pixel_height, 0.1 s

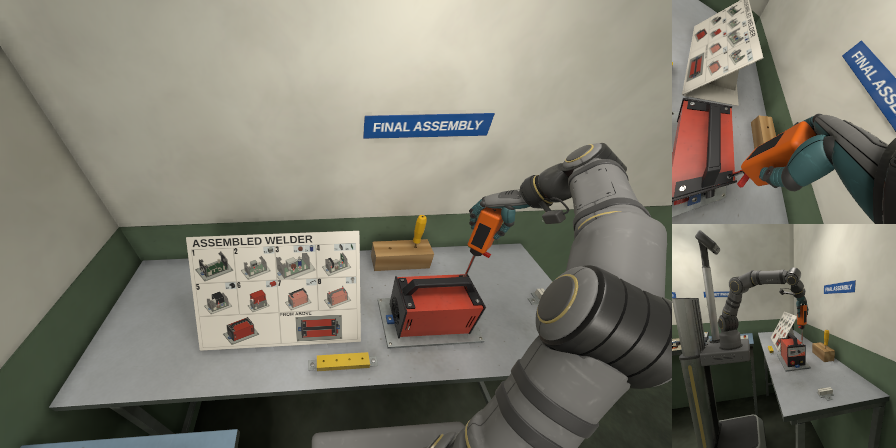R 342 409 475, 3 100 1, -71 2 70, 36, tips 18 16 105, 18 65 105, 4 64 106. Base. Camera 716, 0 64 77, 100 0 0

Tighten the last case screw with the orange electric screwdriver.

R485230301500501500485t501529490i500484497m500486496 B500500500
